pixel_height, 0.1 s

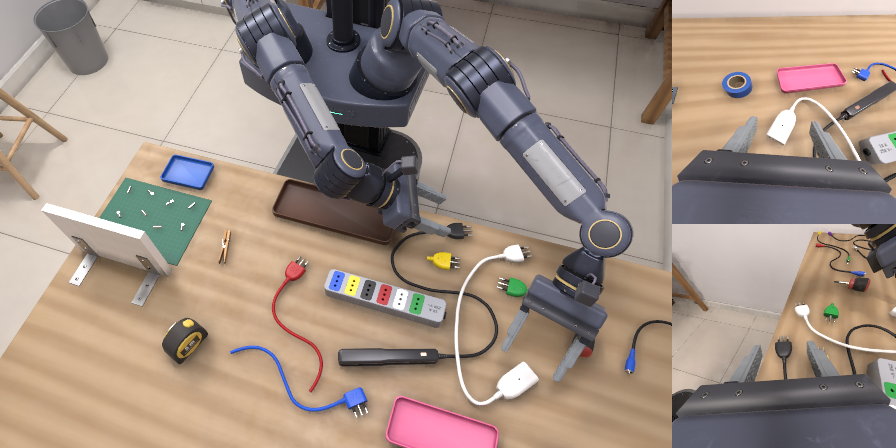R 156 819 510, 82 58 -3, 0 -4 -100, 64. L 274 821 239, -42 65 -63, -83 0 56, 75. Camera 891, -4 86 52, 100 5 0

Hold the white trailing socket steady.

R441214070499500500500 L532357070500500500500
